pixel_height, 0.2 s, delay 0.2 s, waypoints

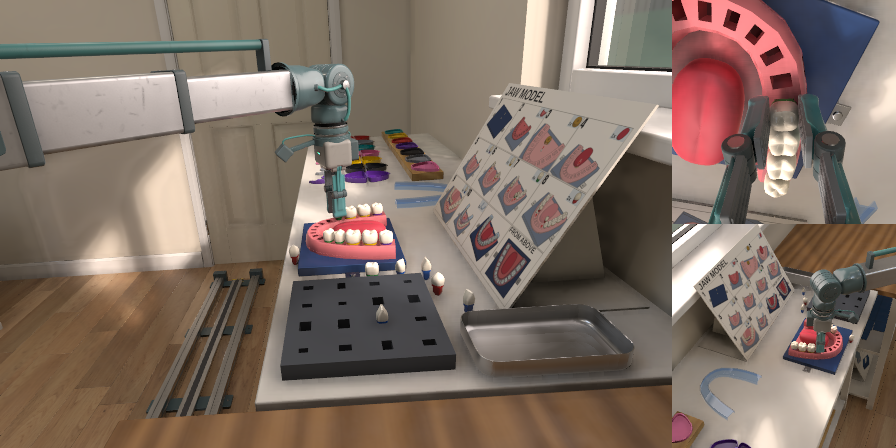R -17 274 806, 0 100 1, -36 -1 93, 19. Base. Camera 338, -2 36 93, 100 6 0

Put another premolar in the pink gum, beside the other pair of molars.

R335209058500500501510
